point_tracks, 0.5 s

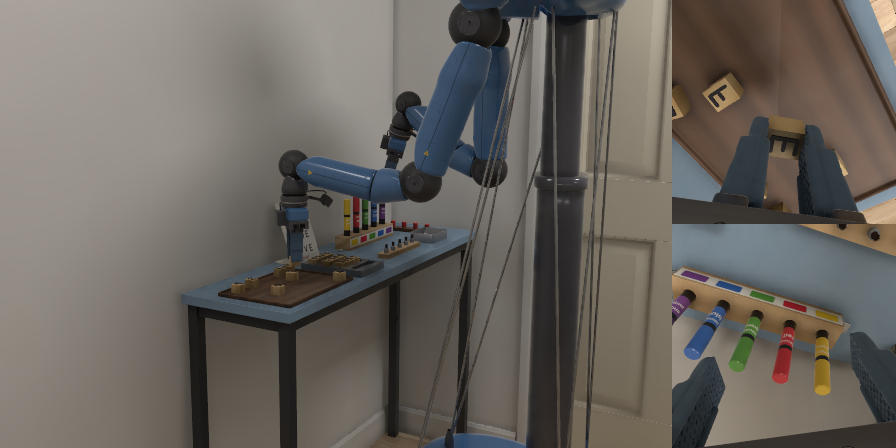R 156 -147 2443, -24 89 38, -11 36 -93, 94. L -102 77 2015, 0 98 18, 28 17 -94, 25. Base. Camera 531, 0 -98 -18
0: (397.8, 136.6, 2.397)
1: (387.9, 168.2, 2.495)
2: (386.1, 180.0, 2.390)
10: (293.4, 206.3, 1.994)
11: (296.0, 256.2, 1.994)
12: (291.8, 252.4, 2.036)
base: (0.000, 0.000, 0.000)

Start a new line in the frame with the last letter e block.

0: (397.8, 136.6, 2.397)
1: (387.8, 168.3, 2.495)
2: (386.0, 180.0, 2.390)
10: (335.3, 201.3, 2.080)
11: (338.4, 247.8, 2.095)
12: (332.9, 246.7, 2.109)
